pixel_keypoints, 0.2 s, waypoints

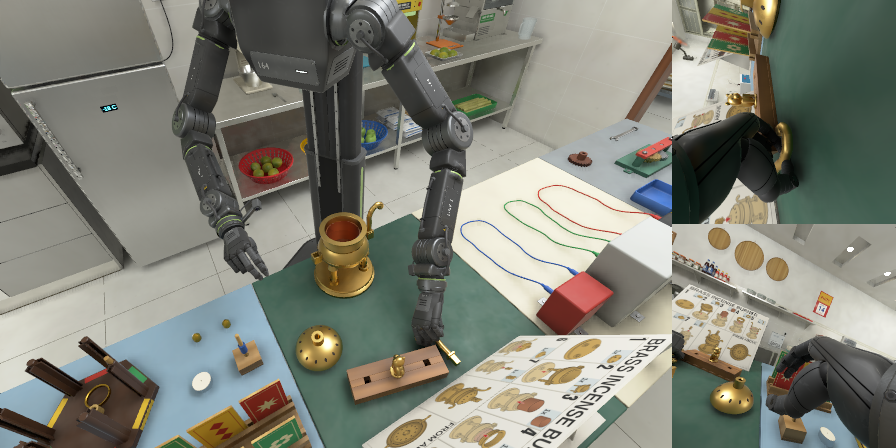R -162 104 710, 56 82 15, 12 9 -99, 31, tips 13 18 104, 20 61 105, 5 61 105, -8 34 56, -18 32 50. L 224 265 728, 46 86 22, 69 -51 52, 4, tips 14 -26 90, 16 -48 91, 5 -38 53, -8 -35 48, -18 -34 43. Base. Camera 705, -4 -72 -69

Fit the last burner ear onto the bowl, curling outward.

R393503500t500500500i500500500m500500500r500500500l500500500 L576609500601665502593679498t500505500i500496500m500500500r500500500l500500500 B500500500
